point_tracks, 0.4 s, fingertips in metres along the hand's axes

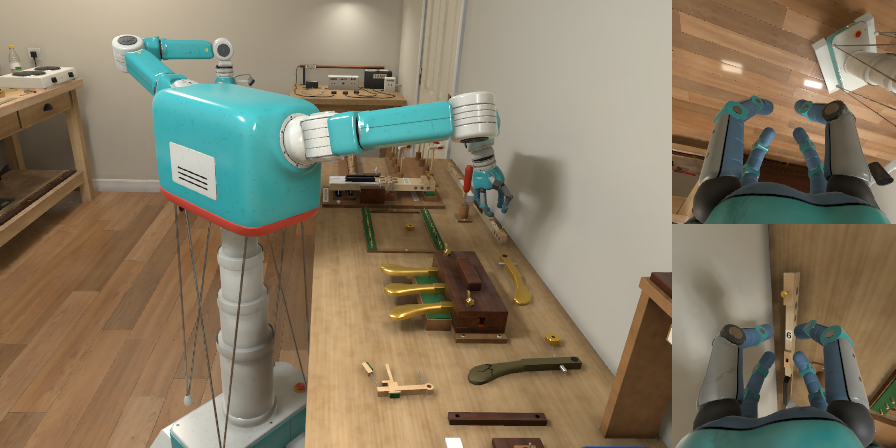R 437 -42 1413, 33 86 39, -68 -7 73, 35, tips 0 -24 123, 24 0 123, 0 24 123, -24 0 123. L -377 -384 1791, -2 91 42, 90 20 -39, 35, tips 0 25 123, 25 0 123, 0 -24 123, -24 0 123. Base. Camera 1460, 2 -91 -41
0: (484.8, 168.2, 1.366)
1: (503.5, 208.2, 1.393)
2: (485.3, 207.2, 1.433)
3 thumb: (0.000, -0.024, 0.123)
4 index: (0.024, 0.000, 0.123)
5 middle: (0.000, 0.024, 0.123)
6 ring: (-0.024, 0.000, 0.123)
10: (224.1, 77.1, 1.741)
11: (233.1, 113.5, 1.780)
12: (220.1, 111.7, 1.802)
13 thumb: (0.000, 0.025, 0.123)
14 index: (0.025, 0.000, 0.123)
15 middle: (0.000, -0.024, 0.123)
16 ring: (-0.024, 0.000, 0.123)
base: (0.000, 0.000, 0.000)

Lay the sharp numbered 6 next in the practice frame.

0: (484.2, 173.9, 1.374)
1: (503.0, 213.5, 1.400)
2: (485.0, 212.4, 1.440)
5 middle: (0.000, 0.024, 0.124)
6 ring: (-0.025, 0.000, 0.123)
10: (224.0, 77.1, 1.741)
11: (233.1, 113.5, 1.780)
12: (220.0, 111.7, 1.802)
